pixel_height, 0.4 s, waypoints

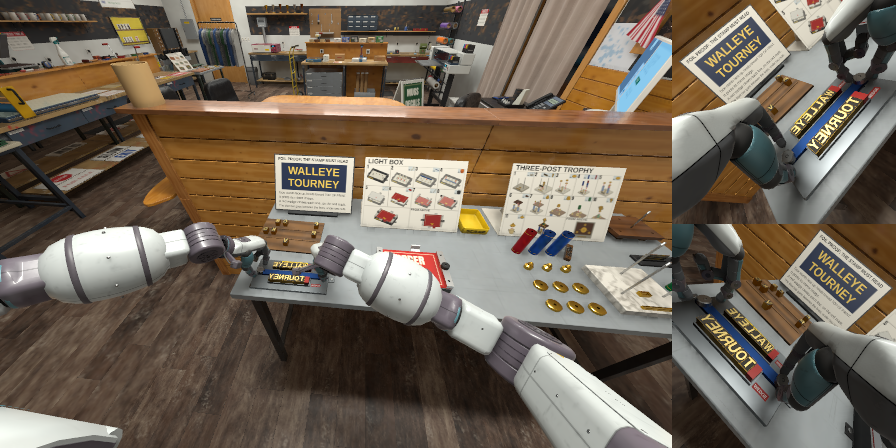R -51 652 470, 0 100 0, -22 0 98, 7, tips 18 37 153, 24 75 154, 9 54 82. L -272 645 490, 1 100 -1, -43 -1 -90, 20, tips 22 -30 153, 23 -87 155, 9 -54 92. Base. Head 7 42. Camera 689, 0 67 74, 100 0 0

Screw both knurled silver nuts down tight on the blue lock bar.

R321272036500531499493t510536486i507467485m500502497 L253261074500501500501t500500500i500500500m500500500 B500500500
